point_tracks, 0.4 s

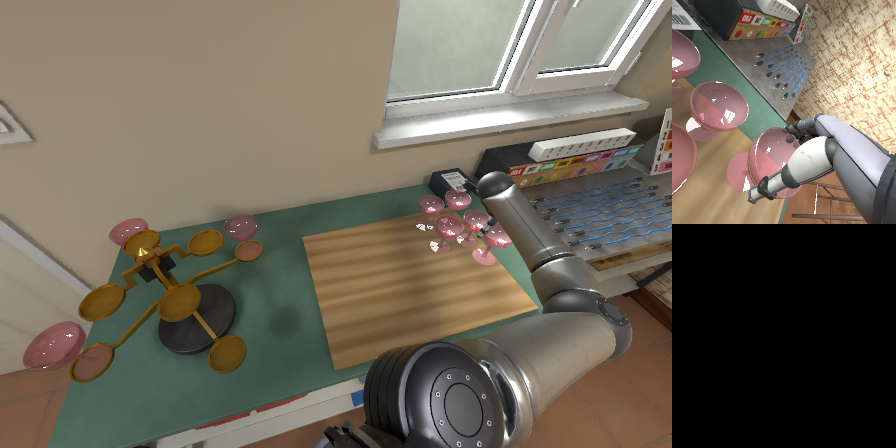R 434 22 717, 1 69 72, 98 -15 14, 77, tips 13 -8 104, 18 85 106, 3 78 106, -11 78 102. Base. Head -50 46. Camera 695, 0 -69 -72
0: (517.8, 197.2, 0.630)
1: (479.7, 234.0, 0.710)
2: (512.0, 228.4, 0.723)
3: (0.013, -0.008, 0.104)
4: (0.018, 0.085, 0.106)
5: (0.003, 0.078, 0.106)
6: (-0.011, 0.078, 0.102)
base: (0.000, 0.000, 0.000)
head: (-0.870, 0.802)

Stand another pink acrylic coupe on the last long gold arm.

0: (491.7, 181.4, 0.579)
1: (462.8, 228.1, 0.647)
2: (480.2, 212.8, 0.684)
3: (0.012, 0.007, 0.107)
4: (0.018, 0.079, 0.108)
5: (0.003, 0.070, 0.105)
6: (-0.011, 0.077, 0.102)
head: (-0.867, 0.802)
